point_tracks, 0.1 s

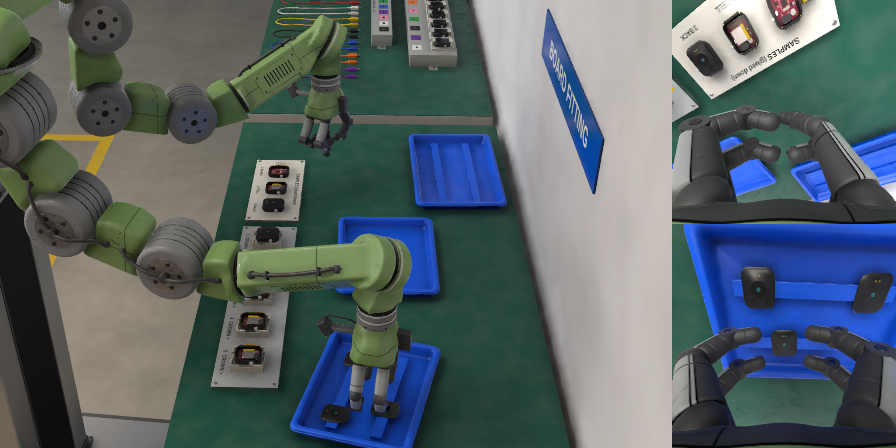R 60 266 1485, 1 83 55, 22 -54 81, 42, tips 18 -29 130, 18 29 131, -18 30 131, -18 -29 131. L -20 -156 2011, 0 83 55, 51 -48 71, 0, tips 0 0 147, 18 -11 108, -18 -11 108, -18 12 108. Base. Camera 1883, 0 -83 -55
0: (374.9, 333.9, 1.419)
1: (369.8, 406.4, 1.460)
2: (377.1, 379.4, 1.510)
3: (0.018, -0.029, 0.130)
4: (0.018, 0.029, 0.131)
5: (-0.018, 0.030, 0.131)
6: (-0.018, -0.029, 0.131)
10: (324.9, 98.4, 1.945)
11: (327.9, 147.5, 2.019)
12: (323.0, 151.5, 2.004)
13: (0.000, 0.000, 0.147)
14: (0.018, -0.011, 0.108)
15: (-0.018, -0.011, 0.108)
16: (-0.018, 0.012, 0.108)
base: (0.000, 0.000, 0.000)

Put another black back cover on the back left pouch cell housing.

0: (374.6, 335.5, 1.421)
1: (369.5, 407.9, 1.462)
2: (376.8, 380.9, 1.512)
5: (-0.018, 0.029, 0.131)
10: (325.0, 98.5, 1.945)
11: (328.0, 147.6, 2.019)
12: (323.1, 151.6, 2.004)
